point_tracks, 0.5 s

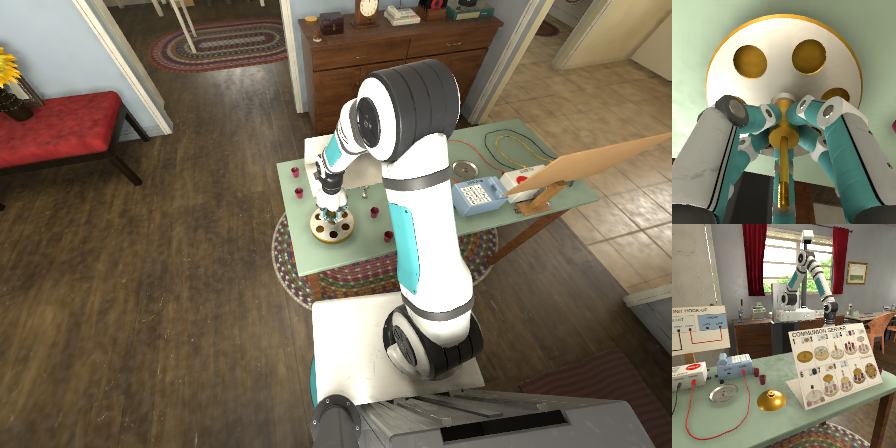R -14 -34 914, 0 53 85, 92 33 -20, 18, tips 0 -17 146, 16 -6 146, 10 13 146, -10 14 146, -16 -5 146. Base. Camera 837, 0 -53 -85
0: (330.6, 192.9, 0.812)
1: (326.3, 212.0, 0.918)
2: (335.8, 215.3, 0.910)
3: (0.000, -0.017, 0.146)
4: (0.016, -0.006, 0.146)
5: (0.010, 0.013, 0.146)
6: (-0.010, 0.014, 0.146)
7: (-0.016, -0.005, 0.146)
base: (0.000, 0.000, 0.000)

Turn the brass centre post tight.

0: (330.5, 192.9, 0.811)
1: (327.8, 209.7, 0.922)
2: (334.3, 217.4, 0.904)
3: (0.000, -0.019, 0.146)
4: (0.017, -0.006, 0.146)
5: (0.010, 0.015, 0.146)
6: (-0.012, 0.015, 0.146)
7: (-0.017, -0.005, 0.146)
